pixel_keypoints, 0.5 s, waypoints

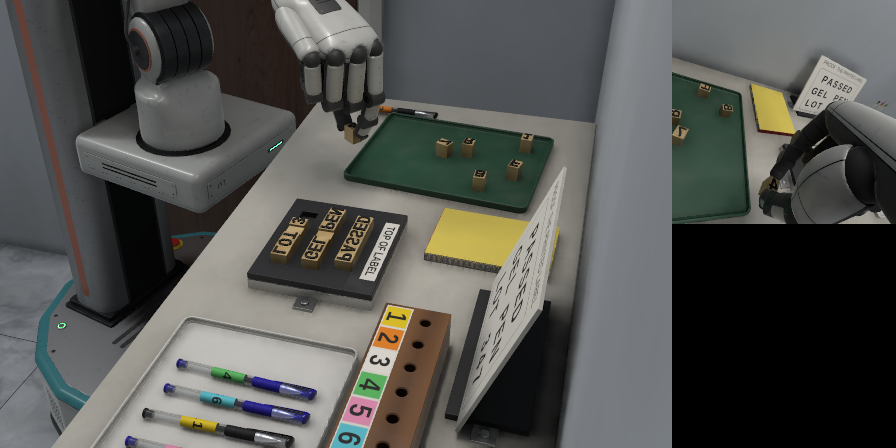R 17 -135 1113, 6 86 50, 59 37 -72, 2, tips 29 47 177, 30 84 178, 7 57 90, -14 54 83, -30 54 78. Camera 598, -2 -83 -55

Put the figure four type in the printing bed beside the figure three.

R468272419472407422483411427t500505499i499496499m500500500r500500500l501500500
